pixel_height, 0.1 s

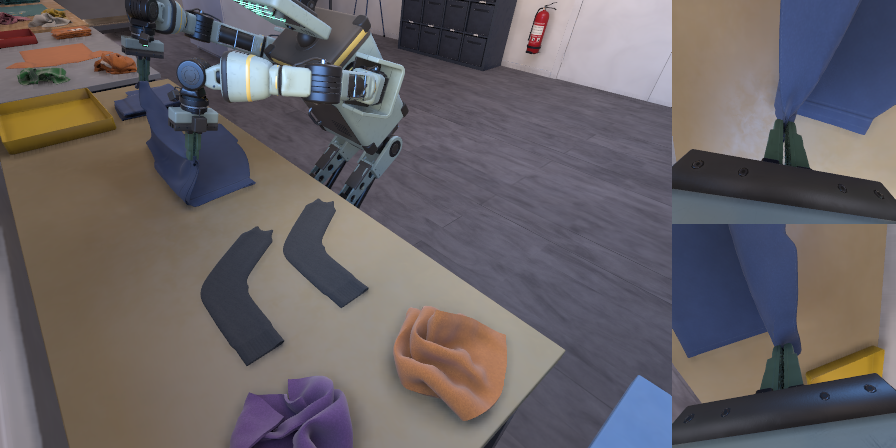R -623 392 1269, -21 96 -16, -76 -26 -60, 3. L -382 482 921, -20 97 -16, 75 26 61, 5. Base. Camera 626, 0 61 79, 100 0 0

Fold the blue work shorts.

R140079234500499500497 L190155144499499500499 B493501497
